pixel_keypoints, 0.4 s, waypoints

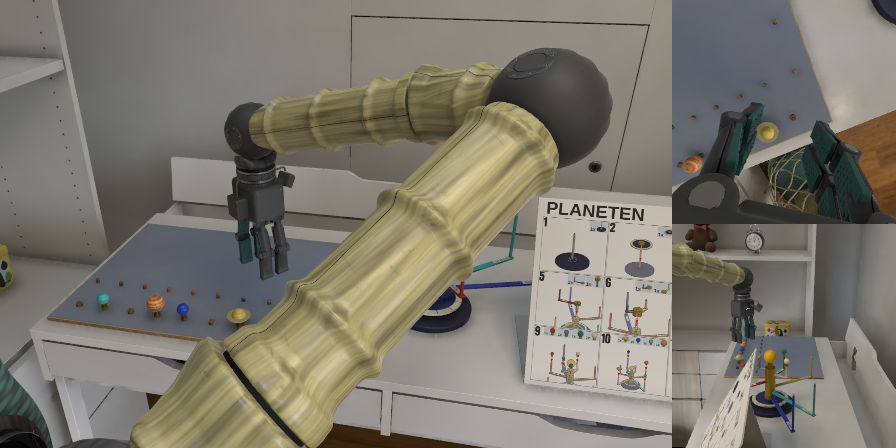R -126 60 1025, 2 89 46, 60 36 -71, 56. Camera 669, 0 -89 -46

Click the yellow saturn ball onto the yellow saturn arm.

R395515517392590516410620515
